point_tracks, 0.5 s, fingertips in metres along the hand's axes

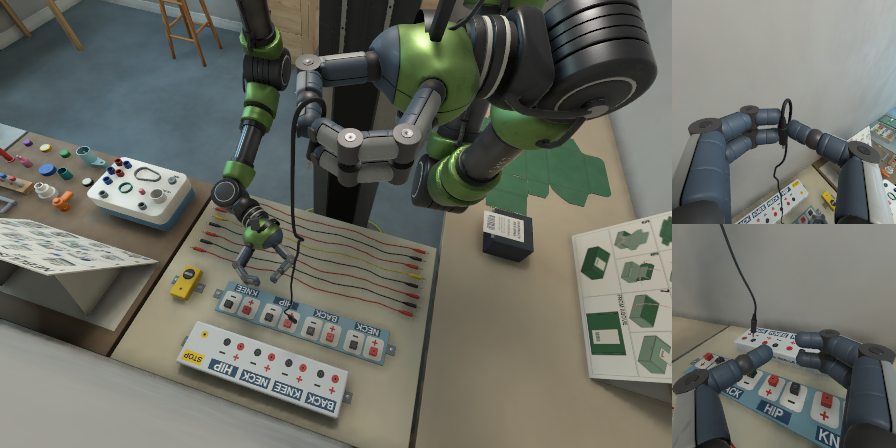R -154 131 674, 14 91 -39, -99 9 -13, 22, tips 0 -20 129, 12 19 131, -12 19 131. L -21 -56 210, -78 55 -29, -62 -69 38, 3, tips 0 10 129, 12 -10 130, -12 -11 131. Base. Camera 810, 6 -52 -85
0: (261.7, 232.1, 0.720)
1: (273.9, 281.9, 0.676)
2: (254.4, 284.2, 0.671)
3 thumb: (0.000, -0.020, 0.129)
4 index: (0.012, 0.019, 0.131)
5 middle: (-0.012, 0.019, 0.131)
10: (427.4, 67.7, 0.244)
11: (293.7, 129.9, 0.214)
12: (313.6, 150.0, 0.205)
13 thumb: (0.000, 0.010, 0.129)
14 index: (0.012, -0.010, 0.130)
15 middle: (-0.012, -0.011, 0.131)
base: (0.000, 0.000, 0.000)

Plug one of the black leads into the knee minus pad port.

0: (261.6, 232.1, 0.720)
1: (273.8, 281.8, 0.676)
2: (254.2, 284.1, 0.671)
3 thumb: (0.000, -0.020, 0.130)
10: (427.4, 67.6, 0.244)
11: (295.1, 131.1, 0.213)
12: (312.3, 148.5, 0.206)
13 thumb: (0.000, 0.003, 0.124)
14 index: (0.012, -0.004, 0.127)
15 middle: (-0.012, -0.004, 0.127)
